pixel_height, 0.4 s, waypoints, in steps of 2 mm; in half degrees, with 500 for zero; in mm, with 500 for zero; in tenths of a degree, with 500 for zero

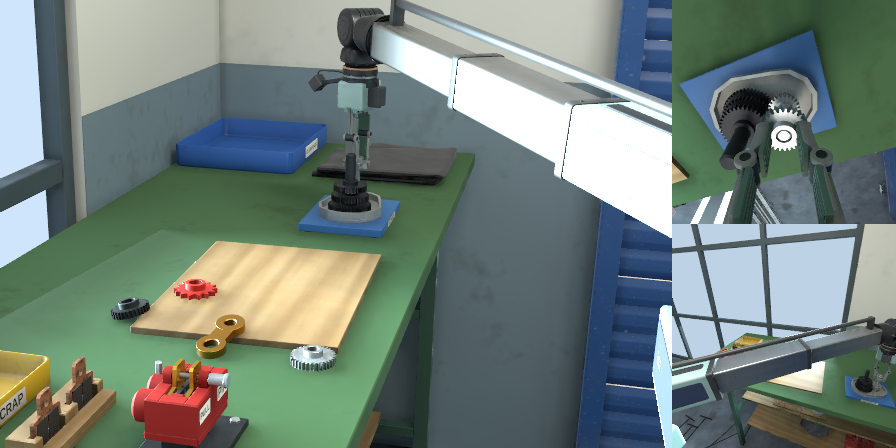R 49 411 1800, -1 100 1, 51 0 86, 24. Base. Camera 1350, 1 29 96, 100 -2 0

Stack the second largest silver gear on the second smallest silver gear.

R356169454500500500490 B500500500
